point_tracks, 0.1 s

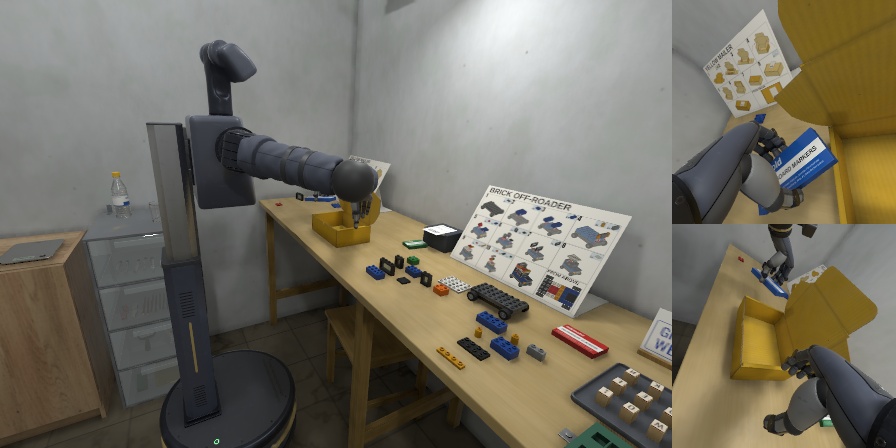R 74 -14 1149, -3 92 40, 4 -40 92, 70, tips 15 4 125, 21 89 126, 4 89 125, -13 90 122, -28 91 108. L -68 -126 1451, -3 95 32, -56 25 -79, 52, tips 15 -7 124, 21 -74 125, 4 -74 125, -13 -74 121, -28 -70 109. Base. Camera 477, 3 -95 -32
0: (356.7, 188.2, 1.100)
1: (355.1, 224.3, 1.107)
2: (354.7, 214.8, 1.190)
3: (0.015, 0.004, 0.125)
4: (0.021, 0.089, 0.126)
5: (0.004, 0.089, 0.125)
6: (-0.013, 0.090, 0.122)
7: (-0.028, 0.091, 0.108)
10: (320.9, 170.5, 1.412)
11: (315.7, 197.6, 1.422)
12: (324.9, 194.8, 1.479)
13: (0.015, -0.007, 0.124)
14: (0.021, -0.074, 0.125)
15: (0.004, -0.074, 0.125)
16: (-0.013, -0.074, 0.121)
17: (-0.028, -0.070, 0.109)
base: (0.000, 0.000, 0.000)

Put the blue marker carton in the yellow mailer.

0: (356.7, 188.2, 1.100)
1: (355.1, 224.2, 1.107)
2: (354.7, 214.7, 1.190)
3: (0.015, 0.003, 0.125)
7: (-0.028, 0.092, 0.108)
10: (325.7, 173.1, 1.357)
11: (320.4, 200.7, 1.375)
12: (329.8, 198.8, 1.414)
13: (0.016, -0.022, 0.124)
14: (0.021, -0.064, 0.124)
15: (0.004, -0.070, 0.124)
16: (-0.013, -0.073, 0.121)
